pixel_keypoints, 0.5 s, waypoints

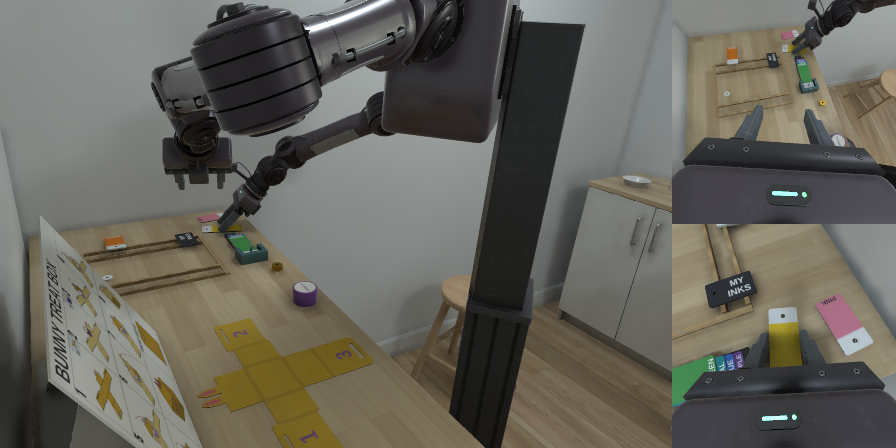R -322 1 1397, -69 72 12, -24 -38 89, 44. L -254 -79 924, -20 39 90, 97 -4 23, 59. Base. Camera 1379, 5 -92 -38

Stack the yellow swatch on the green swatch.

R415437480388490482386480475
